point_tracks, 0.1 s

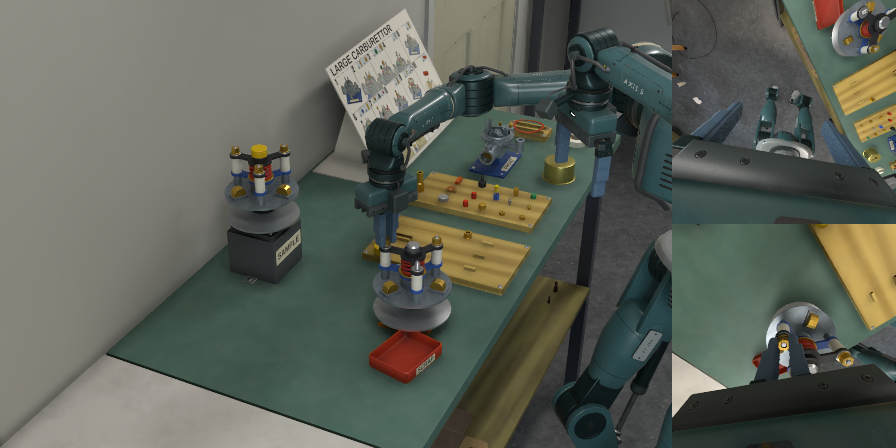R 93 25 1936, 2 85 52, 82 -31 48, 14. L 394 -85 1677, 2 85 52, -29 -49 82, 110. Base. Camera 1198, -2 -85 -52
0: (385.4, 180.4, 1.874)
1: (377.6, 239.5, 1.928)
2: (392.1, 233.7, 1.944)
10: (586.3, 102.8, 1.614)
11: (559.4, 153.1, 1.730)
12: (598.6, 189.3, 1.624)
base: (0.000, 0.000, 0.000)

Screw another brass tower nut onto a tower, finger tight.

0: (385.3, 180.4, 1.874)
1: (377.5, 237.1, 1.935)
2: (392.3, 236.1, 1.937)
10: (586.2, 102.9, 1.614)
11: (559.3, 153.1, 1.730)
12: (598.5, 189.4, 1.623)
